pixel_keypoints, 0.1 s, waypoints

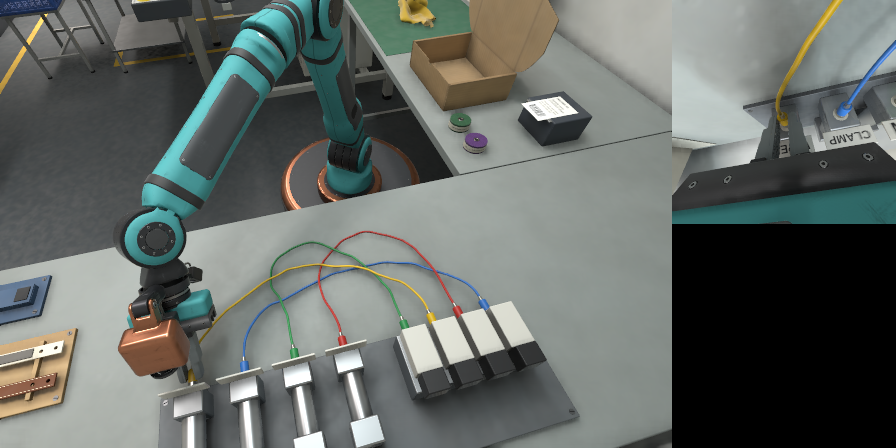R -231 234 550, 19 96 20, 97 -21 13, 13. Camera 625, -3 -60 -80

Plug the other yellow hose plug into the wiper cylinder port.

R334625486348733487361728484
